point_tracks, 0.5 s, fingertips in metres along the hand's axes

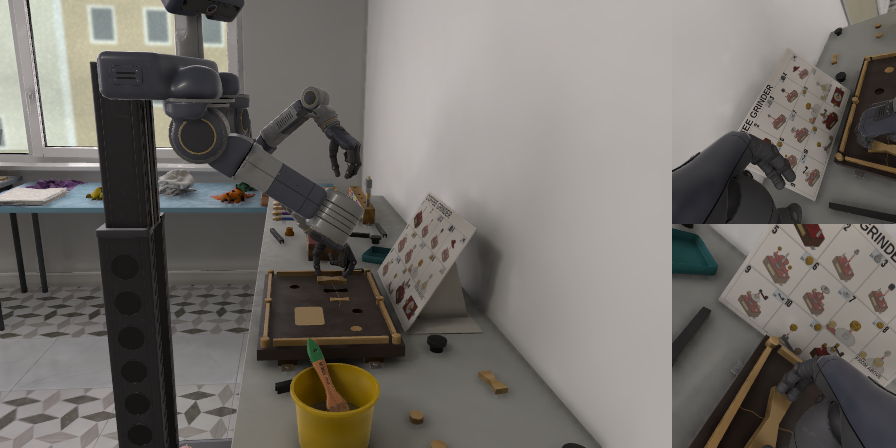R -11 128 1365, -5 96 27, 99 3 10, 56, tips 15 11 124, 24 83 126, 6 82 125, -10 40 66, -21 39 60. L 21 -148 1476, -2 97 26, -82 -16 54, 21, tips 15 -29 124, 24 -65 126, 7 -65 126, -10 -40 66, -21 -39 60. Base. Camera 555, 2 -96 -26
0: (333.5, 227.8, 1.332)
1: (317.0, 270.3, 1.361)
2: (345.1, 270.9, 1.368)
3 thumb: (0.015, 0.011, 0.124)
4 index: (0.024, 0.083, 0.126)
5 middle: (0.006, 0.082, 0.125)
6 ring: (-0.010, 0.040, 0.066)
7 little: (-0.021, 0.039, 0.060)
10: (343.0, 130.3, 1.445)
11: (336.3, 171.4, 1.487)
12: (348.1, 172.9, 1.465)
13 thumb: (0.015, -0.029, 0.124)
14 index: (0.024, -0.065, 0.126)
15 middle: (0.007, -0.065, 0.126)
16 ring: (-0.010, -0.040, 0.066)
17 little: (-0.021, -0.039, 0.060)
base: (0.000, 0.000, 0.000)

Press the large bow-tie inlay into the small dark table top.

0: (333.1, 232.4, 1.335)
1: (317.4, 274.8, 1.364)
2: (343.9, 275.2, 1.371)
3 thumb: (0.015, 0.013, 0.124)
4 index: (0.024, 0.079, 0.126)
5 middle: (0.006, 0.080, 0.125)
6 ring: (-0.010, 0.040, 0.067)
10: (343.0, 130.4, 1.445)
11: (336.4, 171.4, 1.487)
12: (348.1, 172.9, 1.465)
13 thumb: (0.015, -0.029, 0.125)
14 index: (0.023, -0.064, 0.126)
